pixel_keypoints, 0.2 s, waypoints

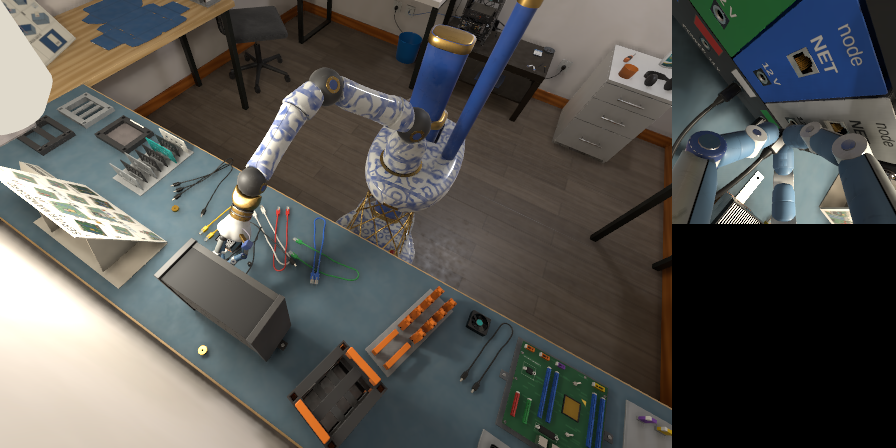R -320 106 878, -41 85 32, -90 -34 -25, 7, tips 0 -14 146, 7 4 144, -11 6 145. Base. Camera 953, 7 -52 -85

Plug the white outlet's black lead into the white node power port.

R399504498389558497383555499t500508496i492494494m505494497 B500501500
